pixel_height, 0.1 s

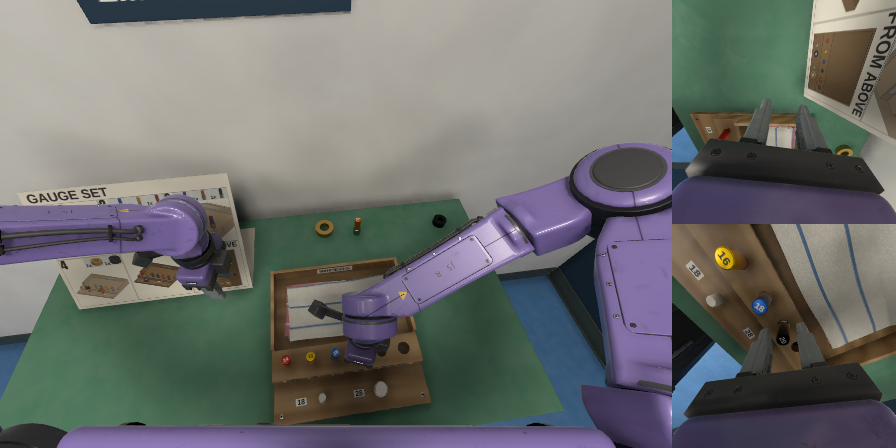R 48 633 147, 0 100 0, 22 0 98, 36. L -240 563 257, 0 100 0, 4 0 100, 36. Base. Head 0 54. Camera 710, 0 81 59, 100 0 0

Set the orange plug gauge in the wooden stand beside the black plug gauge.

R360332112500493499500 L219283147500500500500 B500500500
